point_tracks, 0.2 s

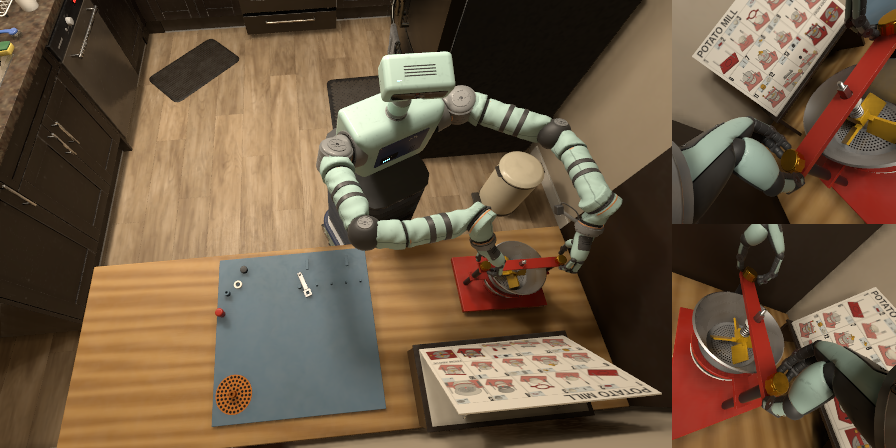R 436 119 1041, 0 43 90, 70 65 -31, 32, tips 14 17 104, 18 62 105, 3 61 105. L 665 105 1044, 2 42 91, 11 -90 41, 32, tips 12 -17 104, 18 -62 106, 3 -61 105. Base. Camera 1207, -1 -43 -90
0: (501.8, 249.0, 0.932)
1: (477.0, 257.8, 1.049)
2: (491.7, 270.0, 1.033)
3: (0.014, 0.017, 0.104)
4: (0.018, 0.062, 0.105)
5: (0.003, 0.061, 0.105)
10: (587.2, 243.9, 0.935)
11: (560.3, 250.5, 1.055)
12: (563.0, 267.2, 1.034)
13: (0.012, -0.017, 0.104)
14: (0.018, -0.062, 0.106)
15: (0.003, -0.061, 0.105)
base: (0.000, 0.000, 0.000)

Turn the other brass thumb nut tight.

0: (501.9, 249.9, 0.931)
1: (475.6, 261.7, 1.044)
2: (493.8, 267.4, 1.036)
3: (0.014, 0.016, 0.104)
4: (0.017, 0.062, 0.105)
5: (0.003, 0.062, 0.105)
10: (587.5, 244.0, 0.935)
11: (556.3, 251.2, 1.054)
12: (566.8, 267.4, 1.033)
13: (0.012, -0.016, 0.104)
15: (0.004, -0.062, 0.106)
base: (0.000, 0.000, 0.001)
